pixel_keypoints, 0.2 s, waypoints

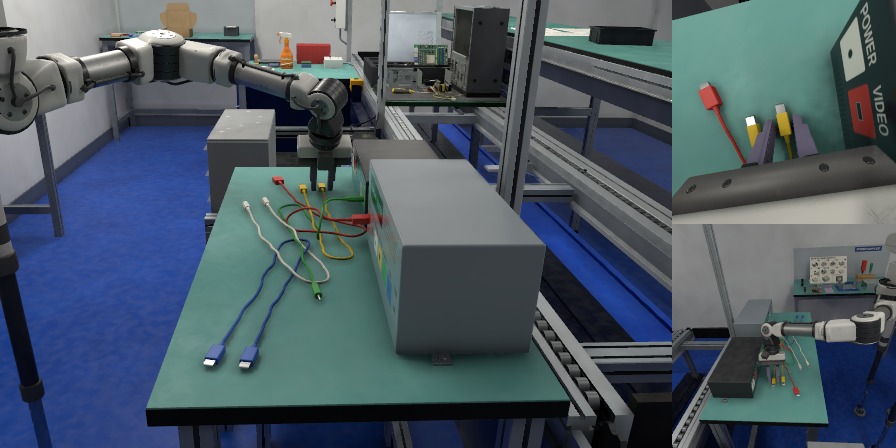R -31 -88 1334, -7 70 71, 99 -2 11, 25. Base. Camera 428, 2 -93 -37

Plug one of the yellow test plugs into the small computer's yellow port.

R488375499481439501490439499 B500500500
